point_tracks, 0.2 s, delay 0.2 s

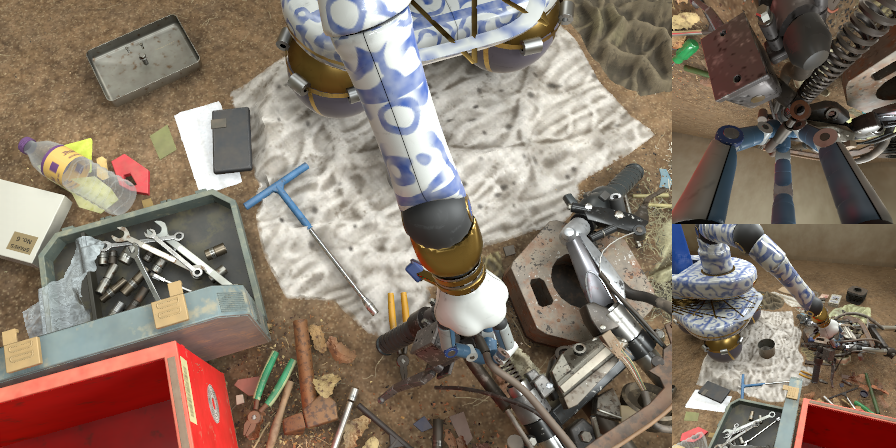R 203 168 779, 38 71 59, 91 -41 -8, 0, tips 0 -12 145, 5 1 145, -6 2 145. Camera 991, -3 -38 -93
0: (466.4, 292.3, 0.708)
1: (481.8, 353.6, 0.780)
2: (495.9, 347.6, 0.778)
3: (0.000, -0.012, 0.145)
4: (0.005, 0.001, 0.145)
5: (-0.006, 0.002, 0.145)

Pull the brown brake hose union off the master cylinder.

0: (465.0, 284.3, 0.693)
1: (479.4, 348.2, 0.765)
2: (496.7, 340.8, 0.763)
3: (0.000, 0.001, 0.138)
4: (-0.013, -0.007, 0.133)
5: (0.013, -0.007, 0.133)
